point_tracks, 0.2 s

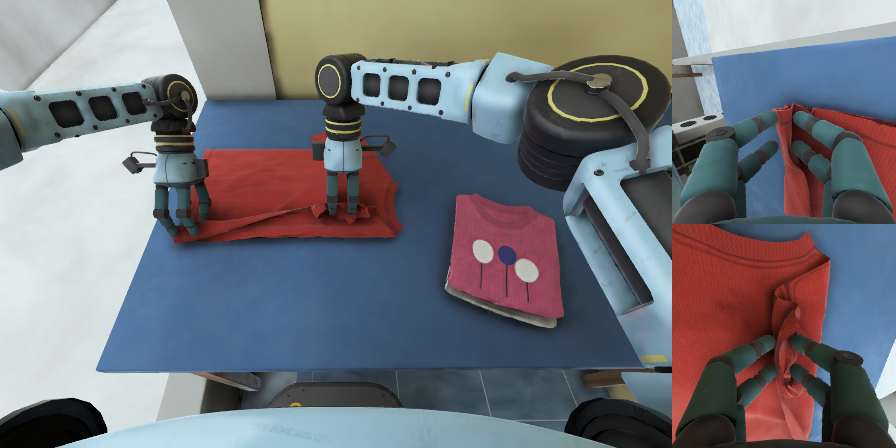R 12 -40 565, 0 82 57, 0 57 -82, 16, tips 18 -17 131, 19 15 130, -19 14 130, -19 -15 130. L -275 5 535, 0 96 29, -1 -29 96, 16, tips 18 17 131, 19 -15 131, -19 -14 130, -19 17 130. Base. Head 0 56. Camera 478, 0 -56 -83
0: (342.0, 142.6, 0.497)
1: (341.0, 198.3, 0.580)
2: (341.3, 207.6, 0.551)
3: (0.018, -0.017, 0.131)
4: (0.019, 0.015, 0.130)
5: (-0.019, 0.014, 0.130)
6: (-0.019, -0.015, 0.130)
10: (176.7, 159.6, 0.501)
11: (191.3, 222.9, 0.553)
12: (181.9, 228.6, 0.518)
13: (0.018, 0.017, 0.131)
14: (0.019, -0.015, 0.131)
15: (-0.019, -0.014, 0.130)
16: (-0.019, 0.017, 0.130)
base: (0.000, 0.000, 0.000)
head: (0.000, 0.978)

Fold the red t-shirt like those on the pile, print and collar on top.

0: (342.2, 141.7, 0.498)
1: (341.0, 195.6, 0.586)
2: (341.2, 208.4, 0.546)
3: (0.018, -0.022, 0.132)
4: (0.019, 0.022, 0.131)
5: (-0.019, 0.022, 0.132)
6: (-0.019, -0.022, 0.131)
10: (176.0, 158.8, 0.500)
11: (192.6, 221.1, 0.559)
12: (179.7, 229.0, 0.512)
13: (0.018, 0.022, 0.131)
14: (0.019, -0.022, 0.131)
15: (-0.019, -0.022, 0.131)
16: (-0.019, 0.022, 0.131)
